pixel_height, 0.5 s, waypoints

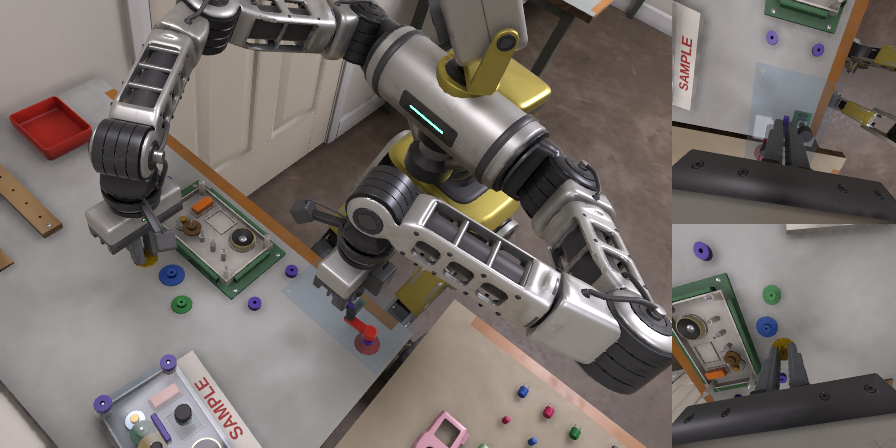R -156 667 425, 0 100 0, -64 0 -77, 12. L 127 623 355, 0 100 0, 64 0 77, 6. Base. Camera 737, 15 78 60, 98 -18 0

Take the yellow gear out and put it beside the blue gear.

R134277018500500501488 L343296114500500500494 B500500500
